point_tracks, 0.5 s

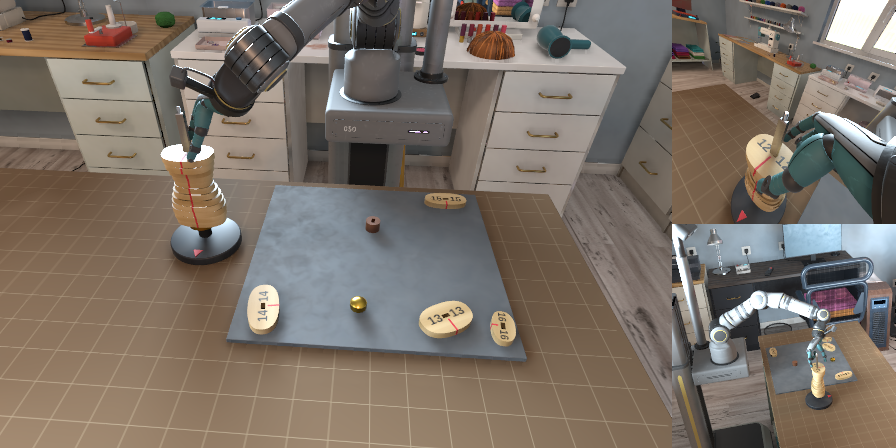R -229 -128 703, -49 76 42, -26 -59 76, 41, tips 13 3 105, 13 76 105, 5 37 53. Base. Camera 549, 1 -79 -62
0: (219.9, 74.8, 0.653)
1: (191.3, 151.8, 0.680)
2: (190.7, 134.3, 0.726)
3: (0.013, 0.003, 0.105)
4: (0.013, 0.076, 0.105)
5: (0.005, 0.037, 0.053)
base: (0.000, 0.000, 0.000)

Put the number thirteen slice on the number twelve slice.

0: (260.0, 74.4, 0.650)
1: (269.4, 158.6, 0.650)
2: (234.5, 153.9, 0.681)
3: (0.013, -0.001, 0.105)
4: (0.013, 0.080, 0.105)
5: (0.005, 0.036, 0.061)
